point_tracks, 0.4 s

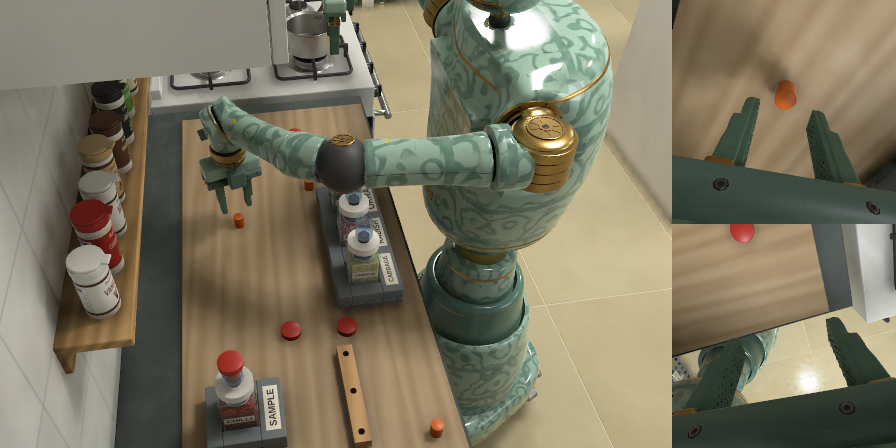R -7 -419 1525, -1 70 71, -8 -71 70, 70. L -208 -43 1391, 0 71 71, 90 -31 31, 42. Base. Camera 1037, 0 -70 -71
0: (332.2, -11.4, 1.439)
1: (333.6, 49.3, 1.493)
2: (330.4, 28.6, 1.556)
10: (228.2, 157.2, 1.306)
11: (248.9, 197.7, 1.401)
12: (220.7, 206.7, 1.382)
base: (0.000, 0.000, 0.000)

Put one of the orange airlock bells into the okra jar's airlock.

0: (332.2, -11.4, 1.439)
1: (333.6, 49.3, 1.493)
2: (330.5, 28.7, 1.556)
10: (230.7, 169.1, 1.329)
11: (250.8, 208.1, 1.424)
12: (223.3, 217.0, 1.405)
